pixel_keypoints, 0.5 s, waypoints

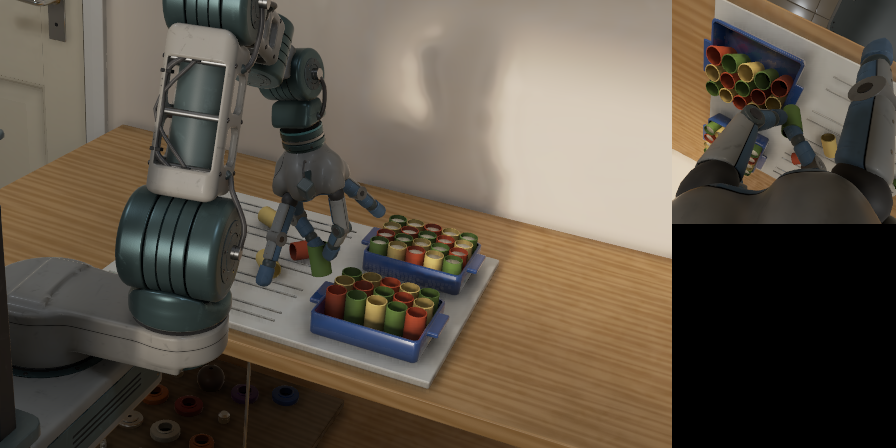R -16 35 1399, 17 90 41, -70 -18 69, 0, tips 0 -7 157, 117 0 144, 0 11 157, -117 0 144. Base. Camera 764, 9 -89 -44

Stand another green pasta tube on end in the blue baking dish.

R511447447508559464495550460t500501499i501500500m500498499r501500500 B500500500
